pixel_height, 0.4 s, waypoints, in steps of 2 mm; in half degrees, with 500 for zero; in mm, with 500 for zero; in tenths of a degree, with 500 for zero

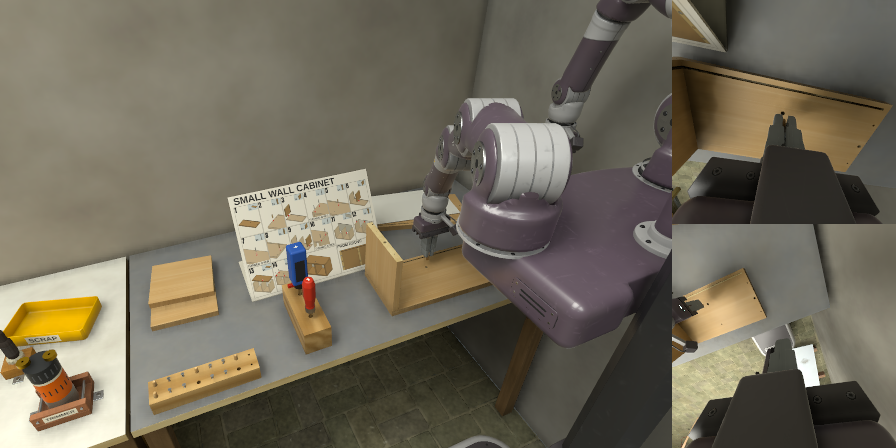R 542 536 975, 0 100 -1, 98 0 19, 0. L 261 784 979, -1 100 0, 93 1 38, 6. Base. Camera 1659, -1 57 82, 100 2 0

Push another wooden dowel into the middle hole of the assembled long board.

R544176561500500500500 L426250437500500500494 B500499500
